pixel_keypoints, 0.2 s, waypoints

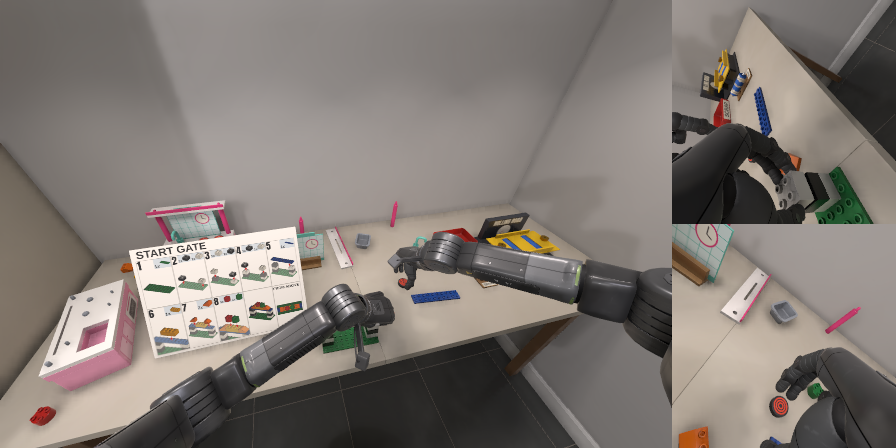R 198 157 710, 0 80 60, -18 -59 79, 49, tips 15 15 124, 24 79 125, 7 78 125, -10 40 66, -22 39 59. L 102 268 665, -9 52 85, -97 14 -18, 26, tips 16 -26 124, 24 -66 126, 6 -67 125, -10 -42 58, -22 -41 53. Base. Camera 1485, 0 -80 -60

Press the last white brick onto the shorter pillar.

R573533500570591500561565500t500500500i500499500m500500500r500500500l500500500 L547630503530646505540642501t503473491i498516495m500513495r500500499l500499498 B500500500
